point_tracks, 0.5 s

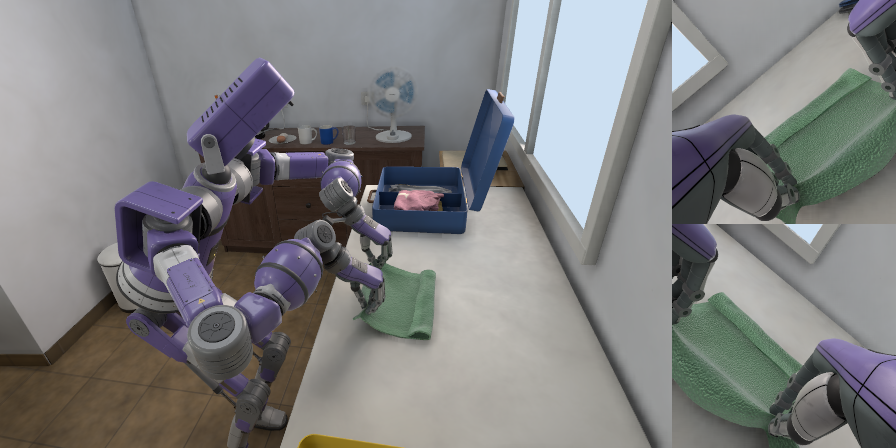R 78 190 929, 10 87 48, 99 -5 -11, 0, tips 15 37 125, 21 52 126, 2 50 125, -12 47 121. L 113 108 1071, 10 87 49, -93 -9 35, 0, tips 19 -43 123, 21 -56 126, 4 -49 123, -12 -48 122. Base. Camera 690, -7 -87 -49
0: (364.4, 260.9, 0.871)
1: (363.2, 302.1, 0.930)
2: (371.5, 301.9, 0.928)
3: (0.015, 0.037, 0.125)
4: (0.021, 0.052, 0.126)
5: (0.002, 0.050, 0.125)
6: (-0.012, 0.047, 0.121)
10: (373.4, 224.3, 1.013)
11: (372.2, 261.5, 1.075)
12: (379.3, 262.4, 1.068)
13: (0.019, -0.043, 0.123)
14: (0.021, -0.056, 0.126)
15: (0.004, -0.049, 0.123)
16: (-0.012, -0.048, 0.122)
base: (0.000, 0.000, 0.000)

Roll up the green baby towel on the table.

0: (364.7, 244.0, 0.847)
1: (365.1, 287.5, 0.906)
2: (373.7, 287.0, 0.904)
3: (0.020, 0.078, 0.104)
4: (0.018, 0.027, 0.114)
5: (0.005, 0.040, 0.119)
10: (374.5, 209.1, 0.989)
11: (374.5, 247.9, 1.051)
12: (381.6, 248.6, 1.043)
13: (0.020, -0.074, 0.106)
14: (0.019, -0.034, 0.115)
15: (0.004, -0.044, 0.120)
